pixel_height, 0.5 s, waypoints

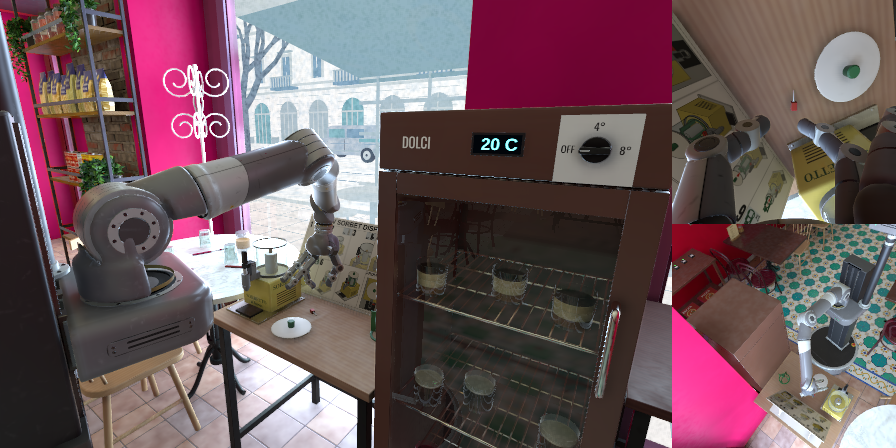R -57 523 1182, -7 100 -4, -92 -8 -39, 35, tips 0 -30 176, 30 122 159, 0 28 178, -30 123 159. Base. Camera 639, 0 26 97, 100 1 0

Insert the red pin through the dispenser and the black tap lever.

R311297056501491501501t500500500i500503497m500499500r500503498 B500500500
